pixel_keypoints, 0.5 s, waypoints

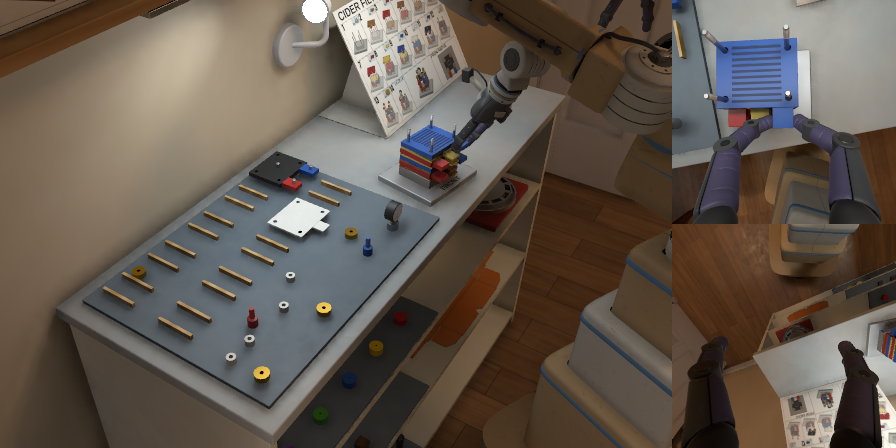R 574 -384 1461, 0 79 62, -86 32 -40, 126, tips 0 -74 146, 0 74 147. L 257 -161 1457, -33 55 77, 68 -43 59, 18, tips 0 17 145, 0 -18 146. Base. Camera 871, 0 -78 -62

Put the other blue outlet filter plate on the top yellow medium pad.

R798134500 L655319500634372503618386496t500508501i500490501 B500500500
